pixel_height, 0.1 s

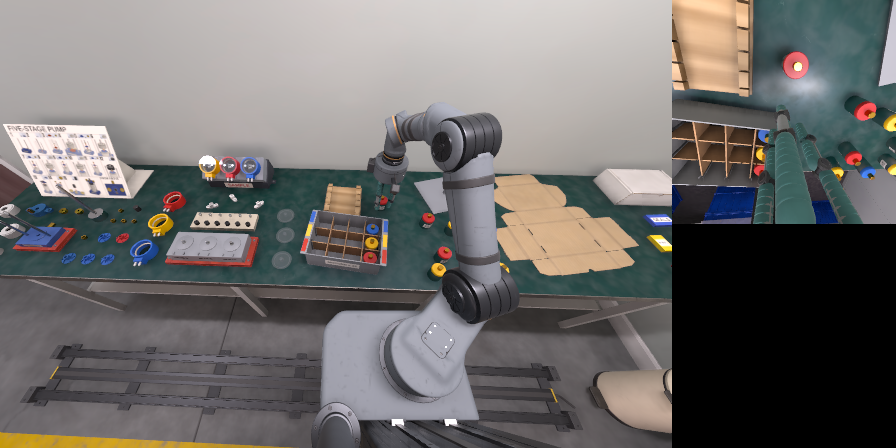R 172 638 553, 0 100 -2, 72 1 70, 36. Base. Head 0 54. Camera 764, 0 81 58, 100 0 0

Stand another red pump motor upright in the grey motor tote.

R382192124501500500500 E499500
